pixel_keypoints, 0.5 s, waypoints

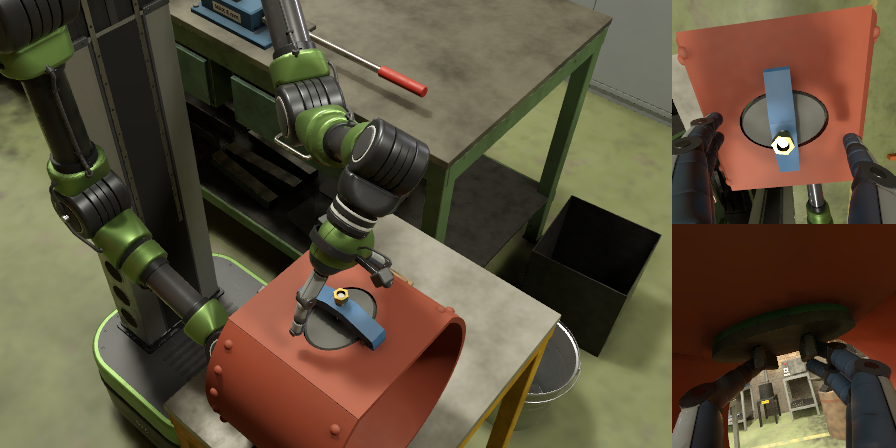R 5 156 1082, 61 0 -79, -57 69 -44, 43, tips 0 -27 143, 12 34 146, -12 32 147. L 7 104 1014, 0 69 73, -79 44 -42, 126, tips 0 75 146, 12 -73 147, -12 -74 147. Base. Camera 1169, 1 -68 -73

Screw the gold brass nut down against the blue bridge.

R456641496512634493493671499t500525491i500473493m500476492 L510505496470638491544551502t500499500i500500500m500501500 B500500500
